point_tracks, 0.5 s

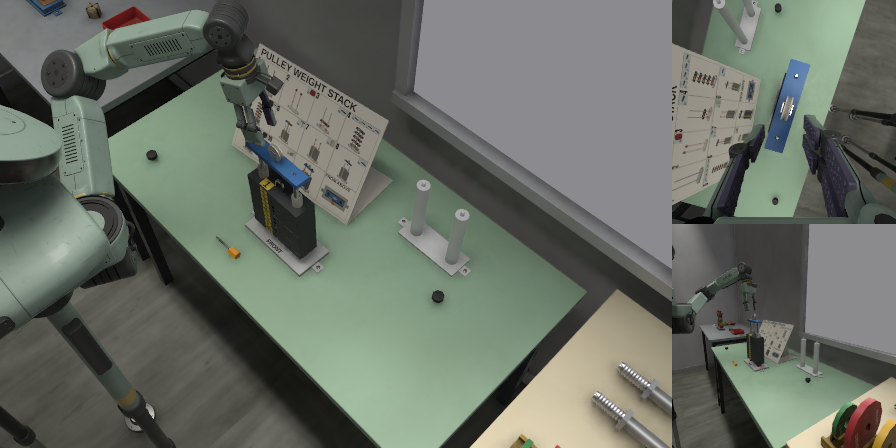R -153 -199 1391, 18 64 75, -50 72 -49, 49. Base. Camera 1418, -1 -57 -82
0: (244.7, 80.0, 1.301)
1: (270.1, 115.7, 1.408)
2: (251.7, 137.2, 1.374)
base: (0.000, 0.000, 0.000)

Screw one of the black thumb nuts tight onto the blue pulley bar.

0: (204.2, 79.1, 1.372)
1: (216.5, 106.9, 1.491)
2: (225.8, 128.1, 1.455)
